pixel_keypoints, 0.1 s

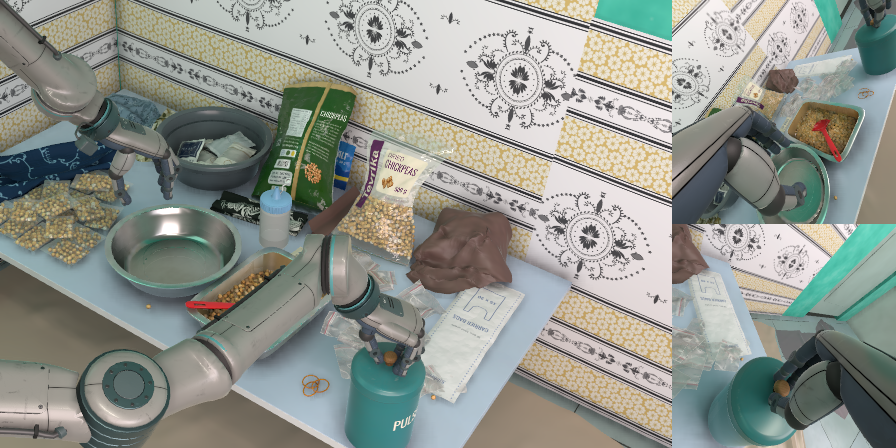R 79 191 1313, -7 78 62, 99 -2 13, 12, tips 15 32 122, 22 60 122, 3 59 123, -12 54 119, -27 57 107. L -293 -47 1399, -8 80 60, -91 19 -38, 48, tips 15 -16 122, 21 -79 123, 4 -79 123, -13 -79 119, -27 -81 107. Camera 1095, 9 -80 -60

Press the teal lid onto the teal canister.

R561614507545704506559703505t502519493i499490498m501494498r500500500l500500500 L309355501290460500335448501t500500500i500500500m500499500r500500500l500500500
